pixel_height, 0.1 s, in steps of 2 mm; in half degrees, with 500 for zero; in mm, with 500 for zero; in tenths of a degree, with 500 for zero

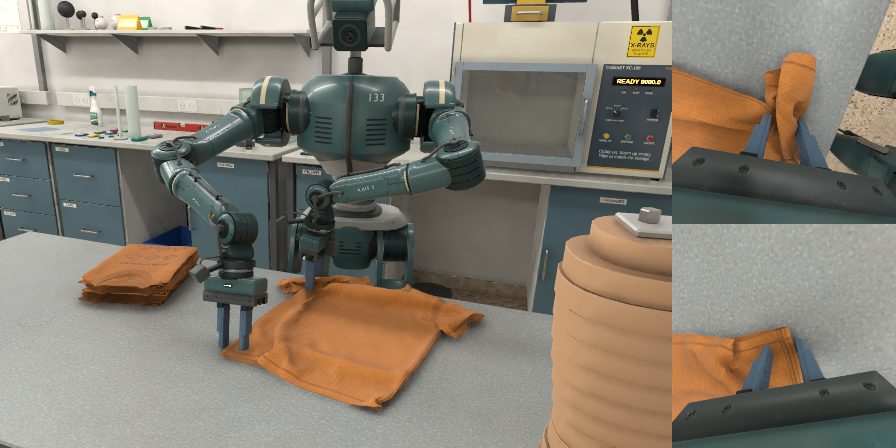R -178 485 826, -2 96 -28, -92 9 38, 34. L -43 474 1082, -9 100 2, 33 1 94, 35. Base. Camera 1302, 1 29 96, 100 -2 0

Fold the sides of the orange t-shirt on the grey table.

R233342407 L312281413500500500500 B500500500
